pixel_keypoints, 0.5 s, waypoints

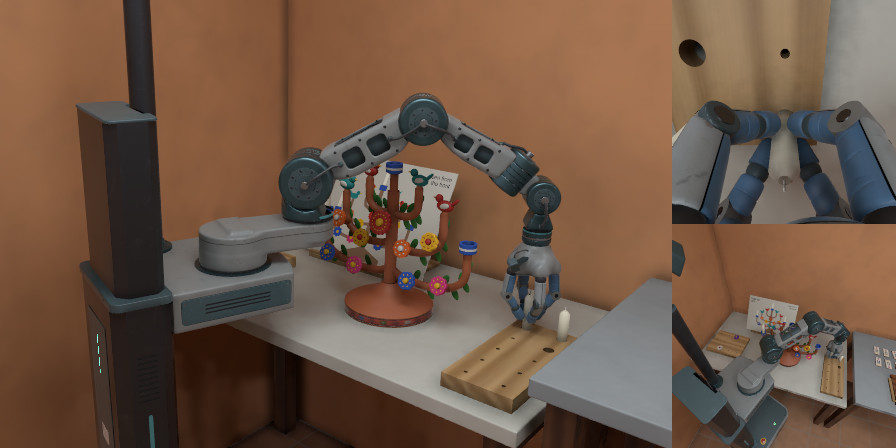R 414 189 1569, -2 95 30, -9 -30 95, 15, tips 0 -17 157, 17 0 157, 0 17 158, -17 0 157. Base. Camera 712, 2 -95 -30

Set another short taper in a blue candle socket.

R672421502668504506664500497t500511494i482500490m500481489r517500491 B500500500
